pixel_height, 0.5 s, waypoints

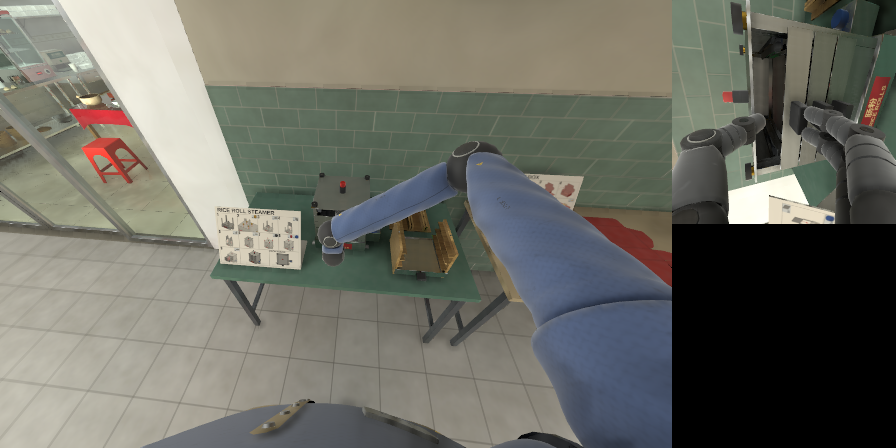R 13 718 716, 9 32 94, -4 95 -31, 50, tips 0 -36 177, 15 36 178, -15 36 178. Base. Camera 973, 0 71 70, 100 0 0

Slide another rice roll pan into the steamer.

R338221255498500500504t500497500i500501500m500501500 B500500500
